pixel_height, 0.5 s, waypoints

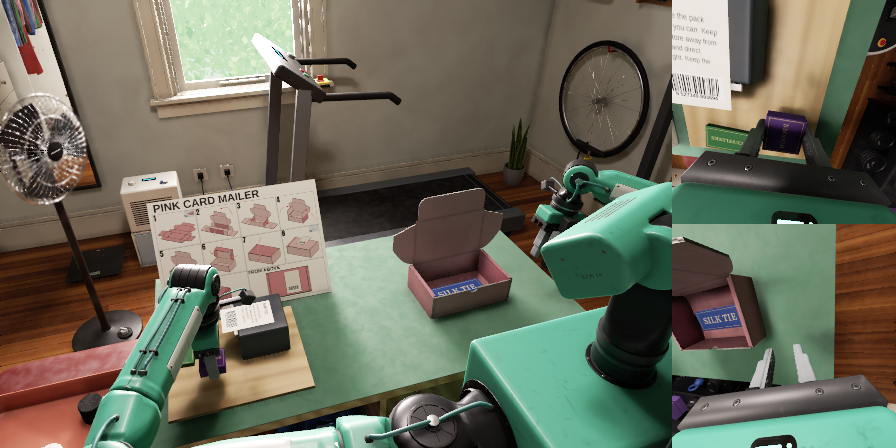R 500 719 976, -25 97 -8, 92 26 30, 28. L -269 769 683, 0 100 1, 23 1 -97, 51. Base. Camera 844, -1 54 84, 100 2 0

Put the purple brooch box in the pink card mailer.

R541251125500500500500 L267326122499498499490 B500500500
